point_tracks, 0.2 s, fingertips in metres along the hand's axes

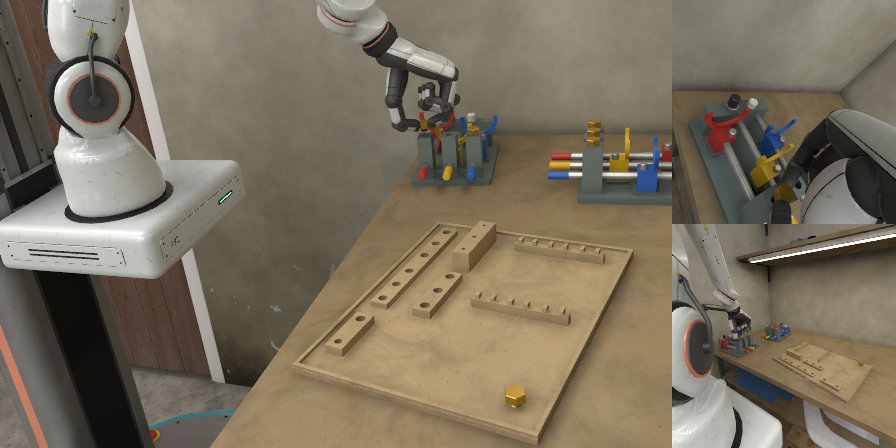R 169 -174 1345, 12 90 43, 95 -24 22, 6, tips 25 46 154, 25 83 156, 9 64 89, -14 61 80, -31 59 72. Base. Camera 541, -13 -90 -42
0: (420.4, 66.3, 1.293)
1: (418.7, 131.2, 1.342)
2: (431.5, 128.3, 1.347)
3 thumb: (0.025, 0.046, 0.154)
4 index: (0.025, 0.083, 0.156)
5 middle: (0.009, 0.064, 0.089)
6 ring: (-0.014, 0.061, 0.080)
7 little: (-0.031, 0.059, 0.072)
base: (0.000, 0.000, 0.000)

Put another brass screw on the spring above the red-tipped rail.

0: (420.2, 66.2, 1.293)
1: (420.3, 130.8, 1.342)
2: (430.2, 128.5, 1.346)
3 thumb: (0.025, 0.052, 0.152)
4 index: (0.026, 0.077, 0.154)
